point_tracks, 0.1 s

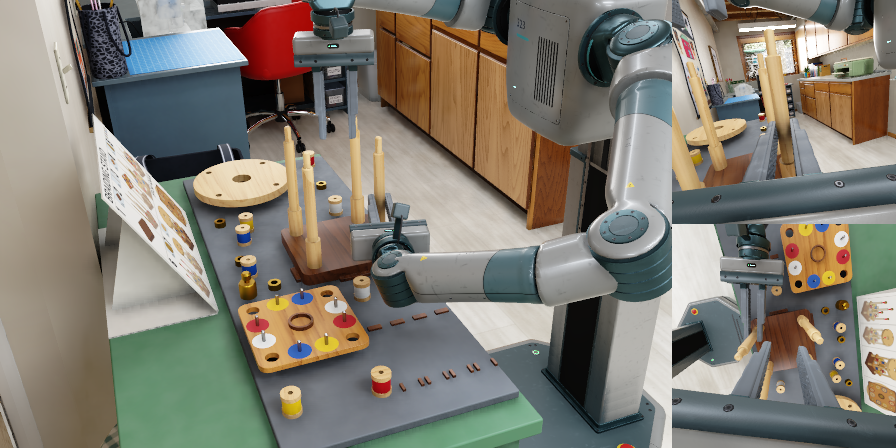R 3 -161 1236, 4 88 47, -100 2 5, 39. L 81 -41 1326, -6 -48 87, 100 -7 3, 19. Base. Camera 749, -5 -88 -48
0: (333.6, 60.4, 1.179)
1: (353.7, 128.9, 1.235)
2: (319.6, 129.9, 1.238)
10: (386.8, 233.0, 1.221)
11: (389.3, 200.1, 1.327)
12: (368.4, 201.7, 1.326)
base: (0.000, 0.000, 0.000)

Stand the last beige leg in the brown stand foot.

0: (352.7, 57.5, 1.188)
1: (368.6, 121.8, 1.260)
2: (341.7, 130.3, 1.231)
10: (387.0, 232.9, 1.221)
11: (384.6, 200.4, 1.327)
12: (373.7, 201.2, 1.326)
